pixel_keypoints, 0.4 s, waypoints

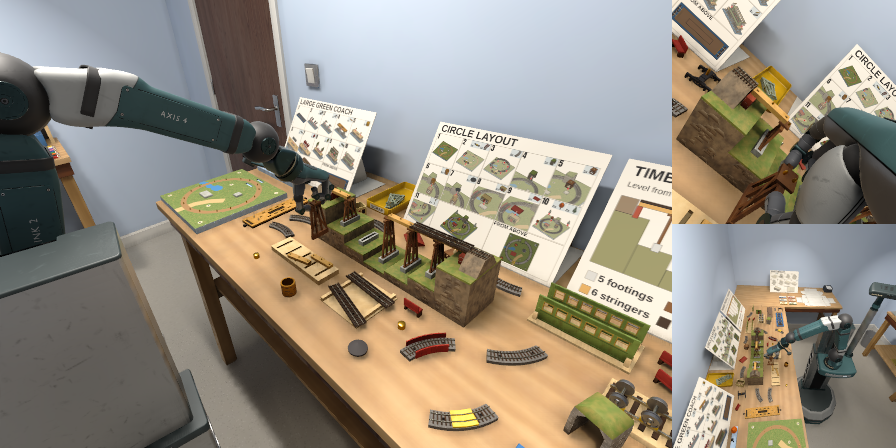R -46 -36 869, 11 83 55, 76 -42 49, 17, tips 17 24 106, 17 68 108, 7 45 63. Base. Camera 562, -7 -86 -51

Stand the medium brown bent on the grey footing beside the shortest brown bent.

R472407501475479505483473496t500503498i500494498m500500500 B426500499
